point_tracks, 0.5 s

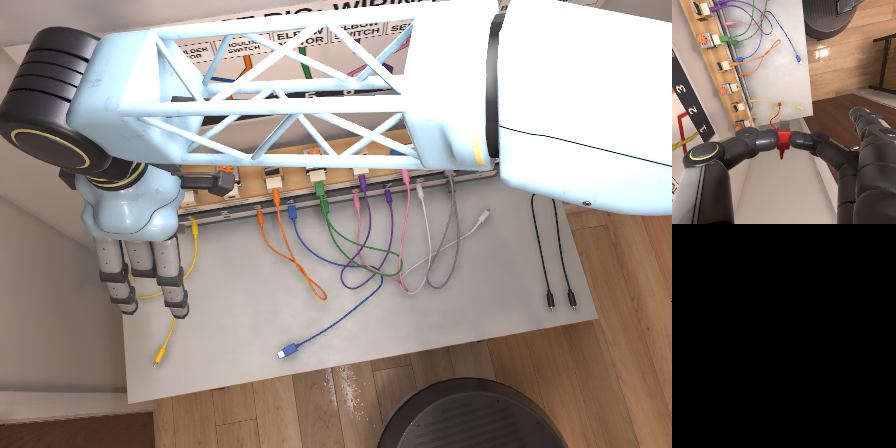R -207 6 675, -3 35 94, -7 93 -35, 11, tips 0 -18 157, 30 95 176, 0 16 160, -30 95 176. Base. Camera 1157, 0 -30 -96
0: (135.4, 187.4, 0.563)
1: (167.9, 216.3, 0.681)
2: (163.6, 239.6, 0.670)
3: (0.000, -0.018, 0.157)
4: (0.030, 0.095, 0.176)
5: (0.000, 0.016, 0.160)
6: (-0.030, 0.095, 0.176)
base: (0.000, 0.000, 0.000)

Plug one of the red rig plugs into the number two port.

0: (185.3, 212.2, 0.639)
1: (205.5, 237.4, 0.755)
2: (202.8, 251.3, 0.748)
3: (0.000, -0.004, 0.148)
5: (0.000, -0.004, 0.149)
